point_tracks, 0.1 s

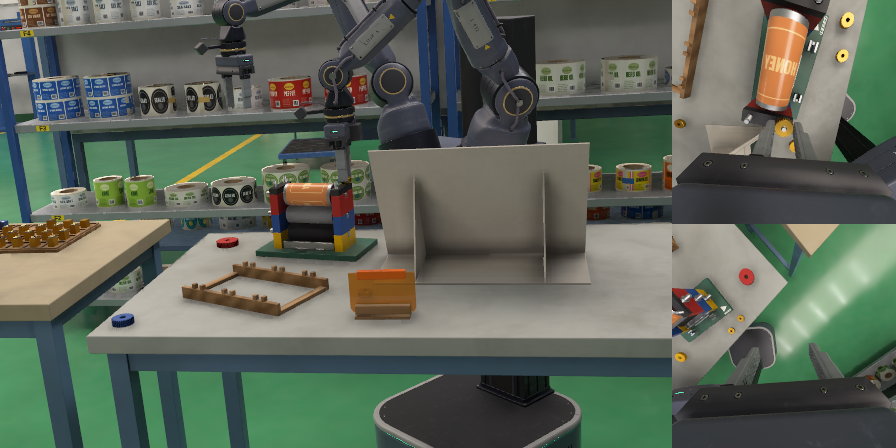R -248 -308 2167, 8 96 26, -62 -16 77, 70. L 20 -111 1908, 9 96 26, 25 -27 93, 26. Base. Camera 565, -8 -96 -26
0: (232.5, 53.9, 2.136)
1: (247.1, 102.7, 2.132)
2: (228.3, 101.0, 2.201)
10: (339.0, 120.3, 1.877)
11: (346.2, 171.3, 1.929)
12: (341.3, 175.8, 1.886)
base: (0.000, 0.000, 0.000)

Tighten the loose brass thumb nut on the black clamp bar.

0: (232.4, 54.0, 2.135)
1: (247.1, 102.7, 2.132)
2: (228.2, 101.0, 2.201)
10: (338.8, 120.6, 1.877)
11: (344.9, 173.0, 1.916)
12: (341.7, 174.9, 1.898)
